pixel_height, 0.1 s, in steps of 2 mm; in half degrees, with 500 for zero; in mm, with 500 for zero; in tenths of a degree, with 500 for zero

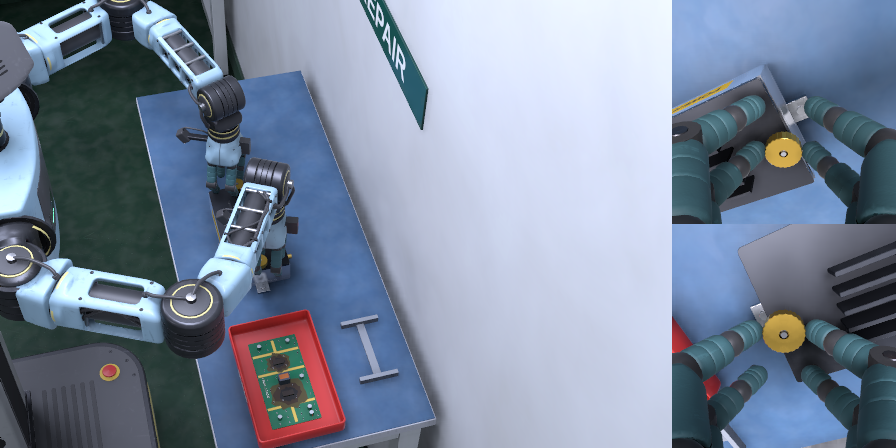R -75 1484 1152, 0 100 0, 9 0 100, 27, tips 19 -22 131, 19 22 131, -19 21 131, -19 -20 131. L -165 1483 1346, 0 100 0, 17 0 99, 25, tips 19 21 131, 19 -20 131, -19 -21 131, -19 21 131. Base. Camera 2349, 2 77 64, 100 -3 0

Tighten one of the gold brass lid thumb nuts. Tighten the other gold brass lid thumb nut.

R268256433500448500481t500505500i500495500m500496500r500504500 L227184433500450500495t500499500i500503499m500503499r500497499 B500500500
